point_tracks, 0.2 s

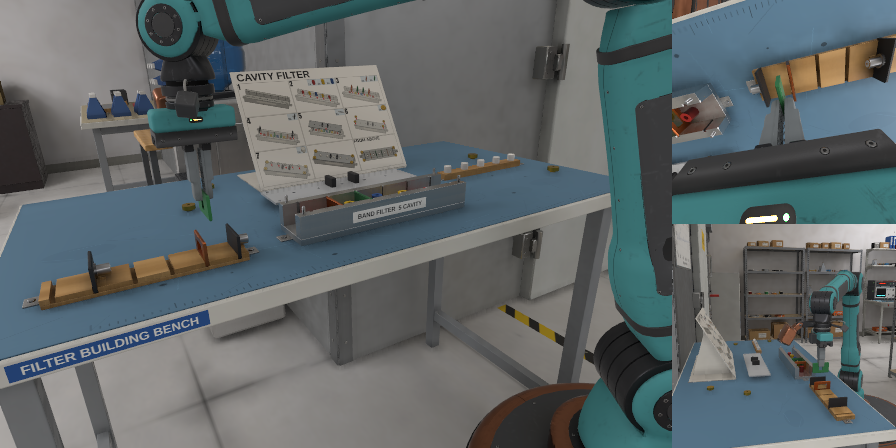R -199 -49 658, 3 94 35, -88 19 -44, 4. Camera 295, -4 -93 -36
0: (189.9, 107.1, 0.616)
1: (209.6, 188.7, 0.663)
2: (193.1, 191.3, 0.653)

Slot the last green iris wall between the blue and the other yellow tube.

0: (235.1, 100.7, 0.645)
1: (249.9, 179.4, 0.692)
2: (237.3, 181.4, 0.683)
